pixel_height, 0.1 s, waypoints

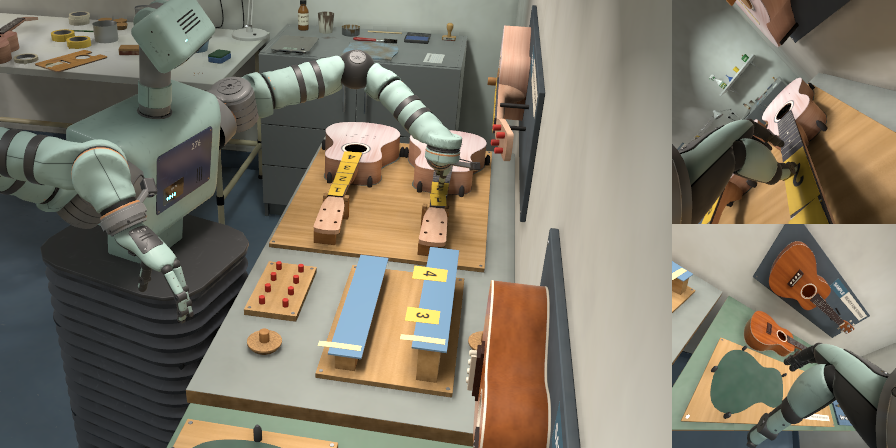R -238 648 930, 0 100 0, 76 0 -65, 81, tips 13 -10 103, 18 89 104, 3 90 105. L 273 848 1735, 3 98 22, -5 22 -97, 11, tips 13 -36 104, 12 -81 106, 6 -37 59. Base. Camera 934, 1 49 87, 100 -2 0

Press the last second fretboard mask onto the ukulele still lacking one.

R163297287500500500500 L440179090500500500502t500501501i500500500m500500500 B500500500
